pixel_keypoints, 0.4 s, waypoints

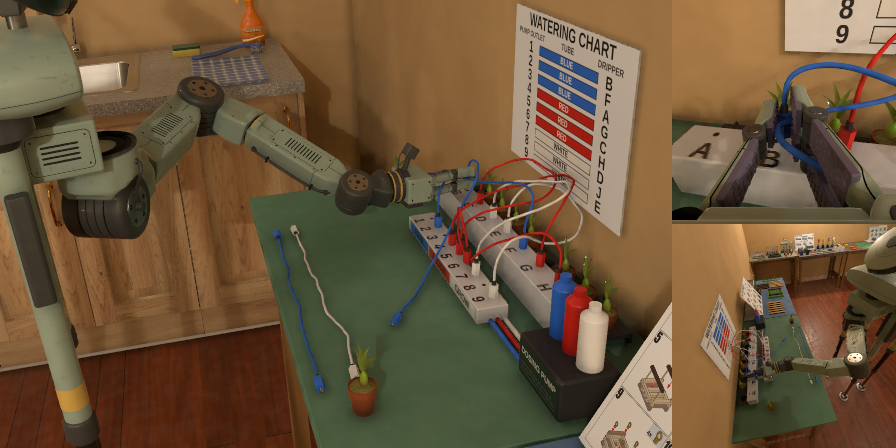R 265 -100 1586, 93 -16 32, 36 39 -85, 11. Base. Camera 720, -6 -90 -44

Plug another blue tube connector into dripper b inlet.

R574444502624430498629435505
